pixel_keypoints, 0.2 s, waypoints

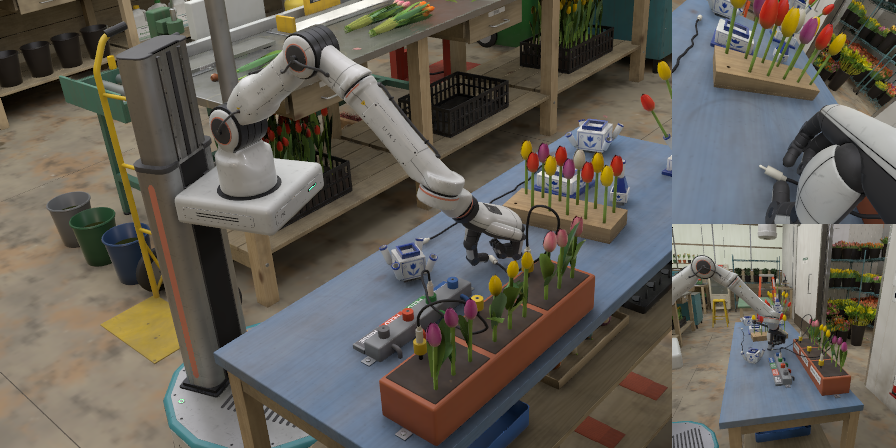R 367 84 1844, 11 79 60, 96 -25 16, 11, tips 24 44 154, 25 90 156, 9 62 105, -14 57 94, -31 55 85. Base. Camera 997, -11 -88 -47

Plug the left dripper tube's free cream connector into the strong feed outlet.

R657496506650560505665554506t500500500i500499500m500501500r500500500l500500500 B500500500
